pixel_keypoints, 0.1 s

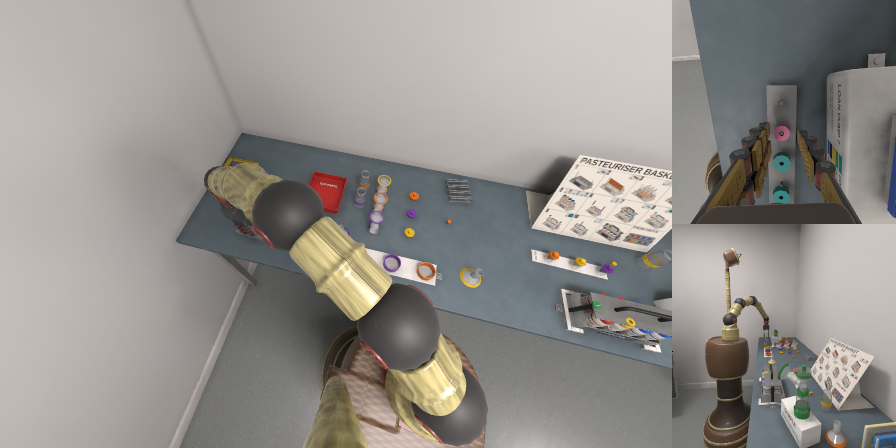R -327 8 944, 0 47 88, 27 -85 45, 36. Base. Camera 891, 0 -47 -88

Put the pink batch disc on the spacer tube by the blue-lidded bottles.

R405483515413512518417500509 B500500500
